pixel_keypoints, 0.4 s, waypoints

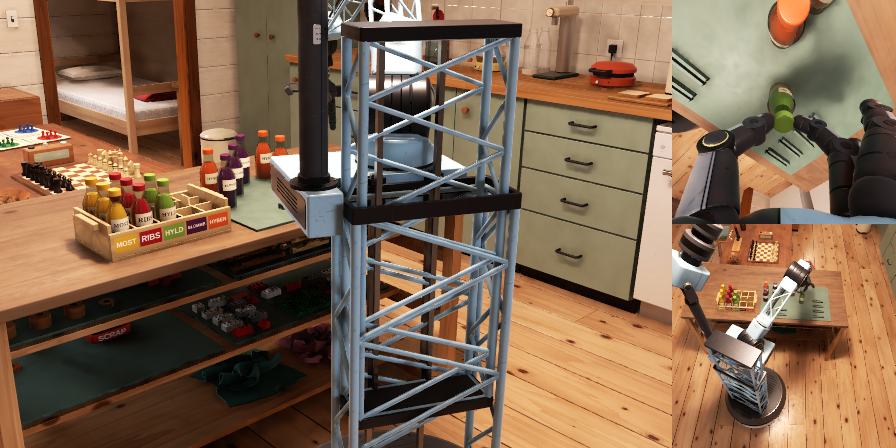R -47 -266 2302, 1 92 40, 7 -40 91, 22, tips 0 -24 175, 30 105 171, 0 21 177, -30 105 171. Base. Camera 1464, 0 -95 -33

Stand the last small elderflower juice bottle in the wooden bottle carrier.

R476286486476348489477344484t500516494i500494504m500475490r500492504 B500500500
